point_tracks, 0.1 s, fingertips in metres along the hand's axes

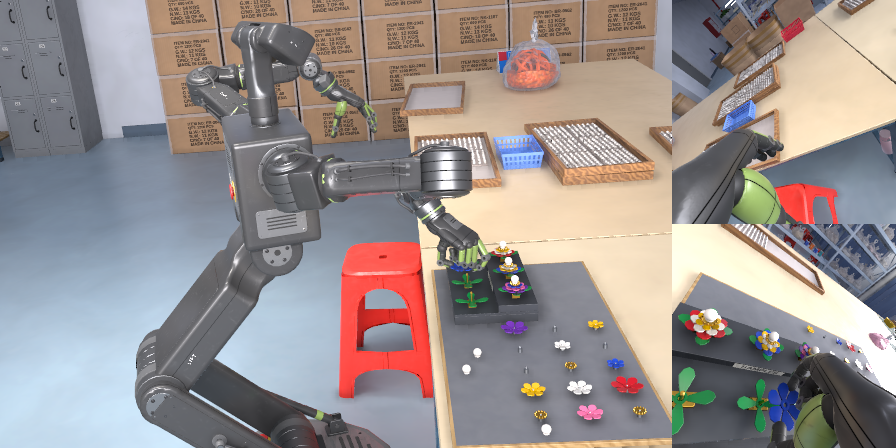R 277 104 1758, 8 93 35, 86 11 -49, 24, tips 16 20 106, 16 73 108, 6 43 69, -10 41 61, -22 40 55. L 51 -264 2284, 9 93 35, -97 16 -17, 96, tips 15 12 123, 21 -106 124, 4 -106 125, -13 -107 122, -28 -104 102. Base. Camera 815, -9 -93 -35
0: (459.9, 219.2, 1.716)
1: (452.2, 269.0, 1.769)
2: (471.0, 271.7, 1.748)
3 thumb: (0.016, 0.020, 0.106)
4 index: (0.016, 0.073, 0.108)
5 middle: (0.006, 0.043, 0.069)
6 ring: (-0.010, 0.041, 0.061)
7 little: (-0.022, 0.040, 0.055)
10: (349.3, 88.5, 2.242)
11: (332.9, 133.1, 2.275)
12: (372.5, 127.5, 2.294)
13 thumb: (0.015, 0.012, 0.123)
14 index: (0.021, -0.106, 0.124)
15 middle: (0.004, -0.106, 0.125)
16 ring: (-0.013, -0.107, 0.122)
17 little: (-0.028, -0.104, 0.102)
base: (0.000, 0.000, 0.000)

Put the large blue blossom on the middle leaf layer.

0: (460.6, 219.5, 1.719)
1: (453.5, 269.3, 1.771)
2: (471.1, 271.9, 1.751)
3 thumb: (0.016, 0.022, 0.106)
4 index: (0.016, 0.071, 0.107)
7 little: (-0.021, 0.040, 0.056)
10: (349.3, 88.5, 2.242)
11: (333.0, 133.1, 2.275)
12: (372.5, 127.5, 2.294)
